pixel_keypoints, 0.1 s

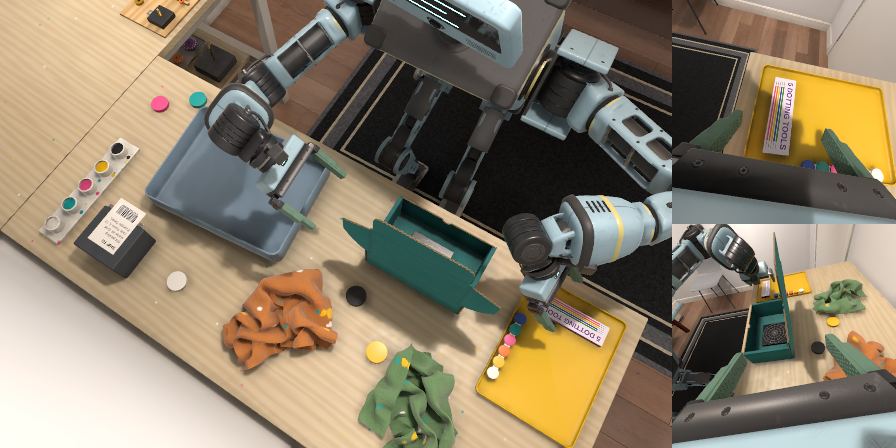R -22 -49 983, 76 57 31, -48 82 -31, 110. L 456 155 1038, 56 62 56, -58 77 -27, 110. Base. Camera 1124, -5 -37 -93

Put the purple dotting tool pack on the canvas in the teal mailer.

R437403500 L708567502716656500742575503 B500500500
